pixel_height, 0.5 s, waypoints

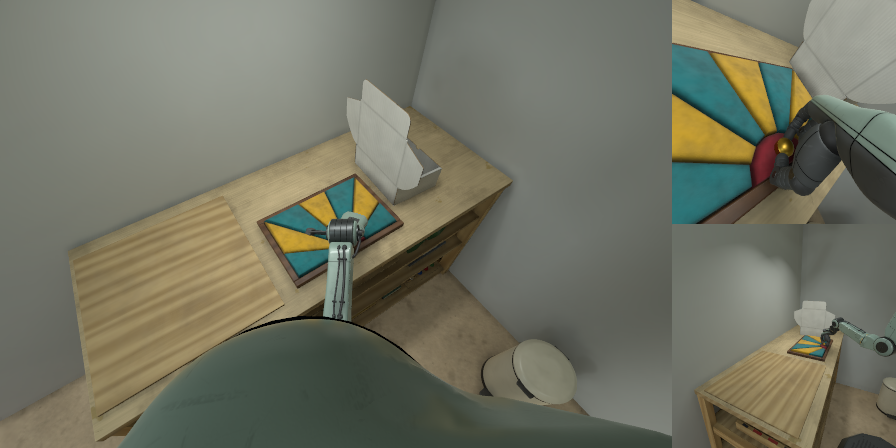R 39 837 525, 0 100 0, 32 0 95, 14, tips 22 33 129, 23 78 131, 8 54 76, -13 52 67. Base. Camera 872, 0 82 58, 100 0 0

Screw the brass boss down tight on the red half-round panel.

R346240035500563500487t501512495i502486494m500500500r500500500 B500500500
